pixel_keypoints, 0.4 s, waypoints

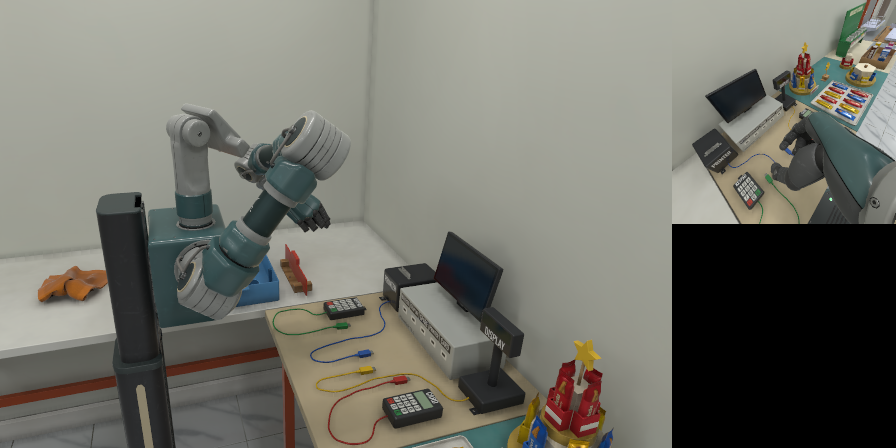R -38 -5 1268, 37 55 75, 68 39 -62, 12, tips 16 26 123, 16 63 124, 6 43 73, -10 40 66, -21 39 59. Base. Camera 825, 2 -93 -38

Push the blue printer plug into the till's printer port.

R474509515492551504497559506t500507499i501495499m500500500r500500499l500501500 B500500500
